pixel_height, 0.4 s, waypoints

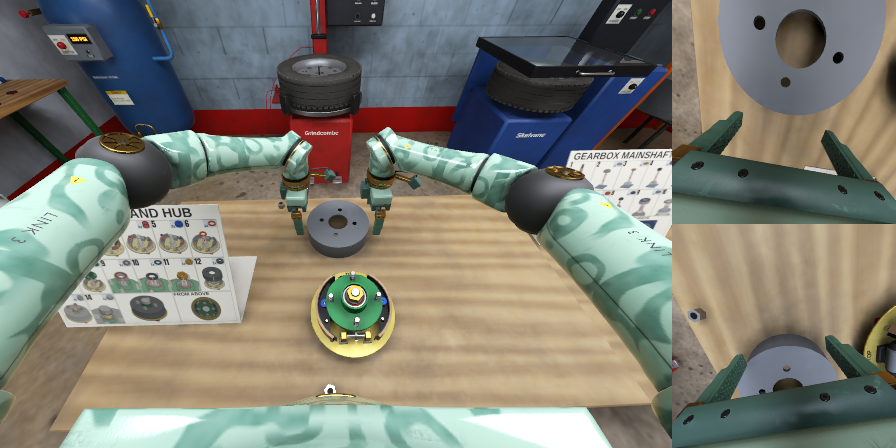R 109 482 438, 0 100 -2, 3 -2 -100, 110. L -99 492 445, -1 100 0, 0 0 -100, 110. Base. Head 0 50. Camera 584, 0 77 64, 100 0 0

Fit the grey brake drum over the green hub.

R369214090501504500500 L301214092500500500500 B500500500
